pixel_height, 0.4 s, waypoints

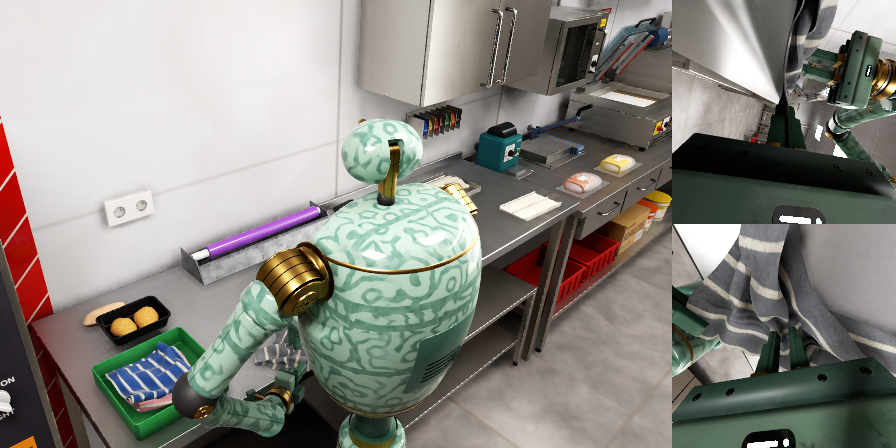R -91 1090 1258, -1 100 -1, -64 0 77, 14. L -66 1092 1156, 37 9 93, 4 -100 8, 2. Base. Camera 1105, 1 48 88, 100 -3 0

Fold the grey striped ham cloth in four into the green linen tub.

R294343013499500499493 L300368014500500500498
